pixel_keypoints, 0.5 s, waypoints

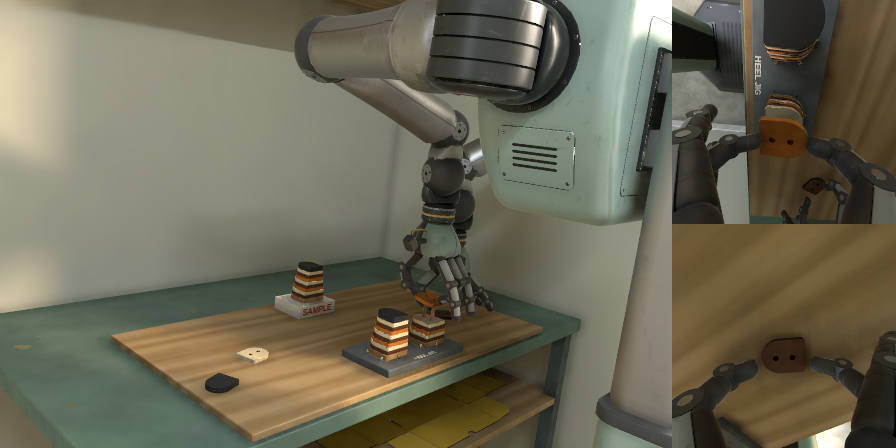R 237 187 1390, -9 98 18, 96 4 29, 52, tips 0 -35 131, 23 100 131, 0 34 133, -23 102 129. L 171 139 1172, -9 98 18, -71 -19 68, 43, tips 0 31 129, 23 -78 145, 0 -30 131, -23 -78 145. Base. Camera 444, 10 -98 -18

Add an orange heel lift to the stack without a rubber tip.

R612546500t500499500i500503497m500500500r500500500 L599516502581604499601616507t500489496i500501500m500520491r500501500 B500500500
